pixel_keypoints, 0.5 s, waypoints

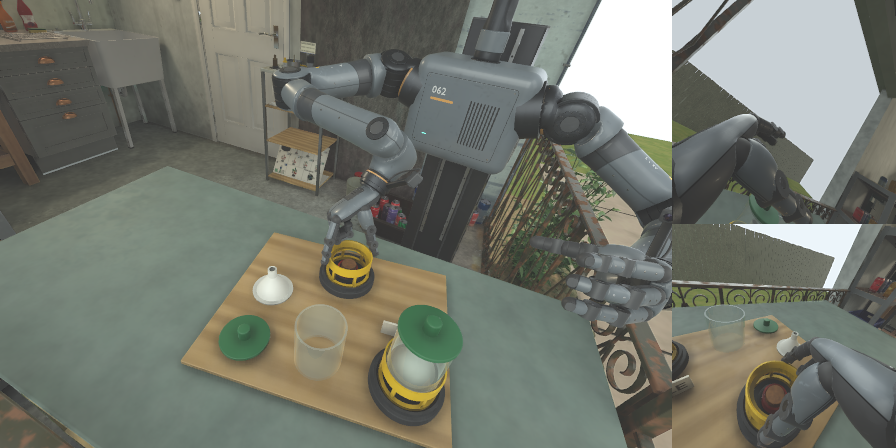R 27 58 619, 2 96 27, -97 9 -24, 63, tips 17 -7 124, 29 101 125, 6 45 63, -14 42 56. L 261 37 351, -95 -25 21, 26 -19 95, 96, tips 17 13 122, 29 -106 124, 6 -107 125, -18 -107 121. Camera 1286, 9 -80 -60

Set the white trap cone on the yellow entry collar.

R512445482533529485491536482t500495498i500504499m500499509r500498509 L843590500
